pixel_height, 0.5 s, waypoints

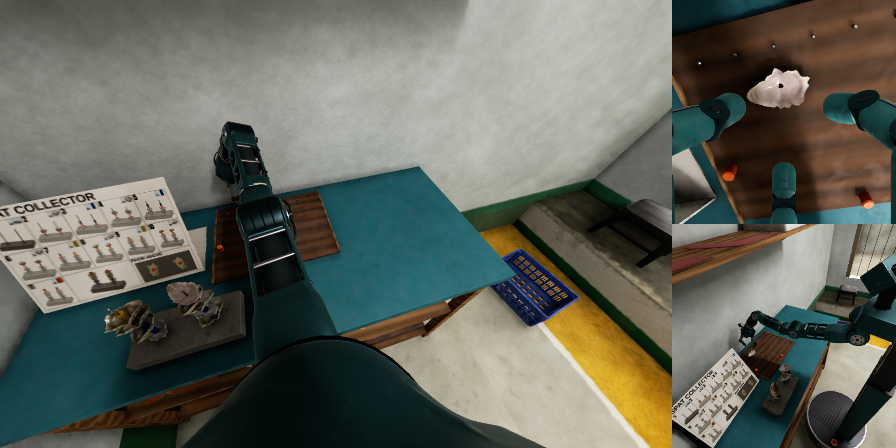R -312 513 566, -4 100 6, 90 6 -44, 60, tips 0 -38 153, 33 19 153, -33 19 152. Base. Camera 648, 0 77 64, 100 0 0

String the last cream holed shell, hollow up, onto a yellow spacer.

R249208060500500500499t500501500i499500500m501499500 B500500500
